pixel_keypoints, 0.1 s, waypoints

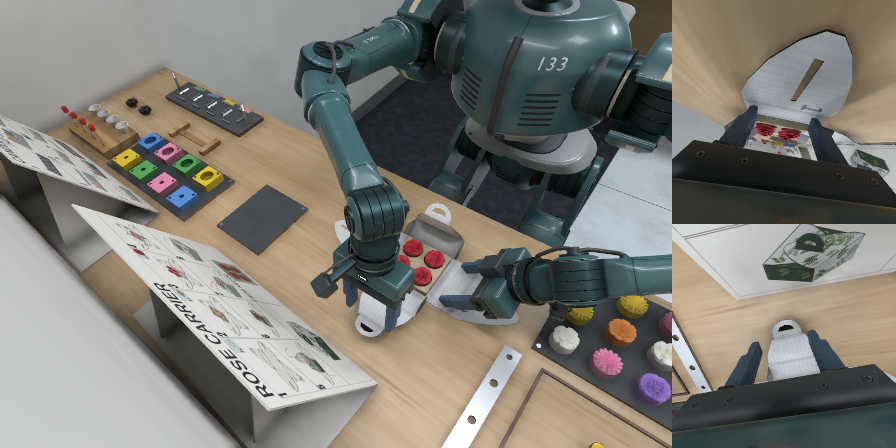R 55 136 663, 3 72 70, -78 -42 47, 65. L 214 104 731, -50 15 85, -61 64 -47, 71. Base. Camera 659, -9 -64 -76

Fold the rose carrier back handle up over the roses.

R535557505555651504511610504 L679590511608621512633566510 B500500500
